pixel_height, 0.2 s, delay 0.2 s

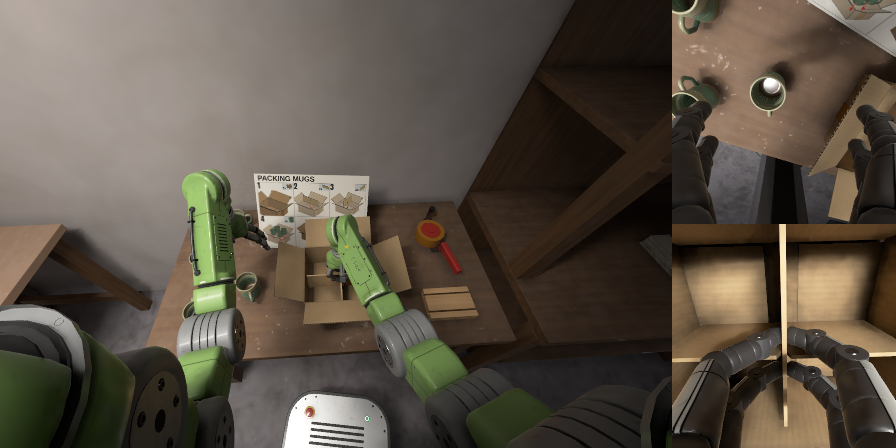R 16 805 410, -1 100 0, -100 -1 -6, 0, tips 18 -7 146, 18 8 146, -18 8 146, -18 -7 146. L -280 651 409, 0 100 0, 92 0 40, 126, tips 18 73 147, 18 -73 147, -18 -73 147, -18 73 147. Base. Head 5 52. Camera 895, 0 79 62, 100 0 0

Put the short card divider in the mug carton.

R340273094500500500503t500497500i500502500m500503500r500497500 L237261204500430501472t500485500i500519500m500519500r500481500 B500500500 E500500
